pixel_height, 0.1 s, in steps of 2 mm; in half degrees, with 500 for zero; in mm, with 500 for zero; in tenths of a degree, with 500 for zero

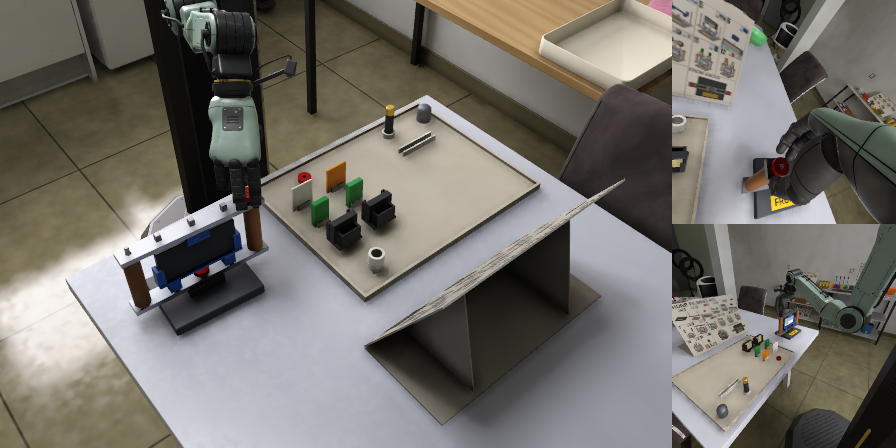R -146 822 894, 0 100 0, 3 0 -100, 37, tips 19 28 148, 31 84 150, 8 84 149, -13 49 79. Base. Camera 1778, 0 71 70, 100 -1 0

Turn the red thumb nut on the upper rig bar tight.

R249189477500500500497t501502500i500500500m500498500r500500499 B500500500
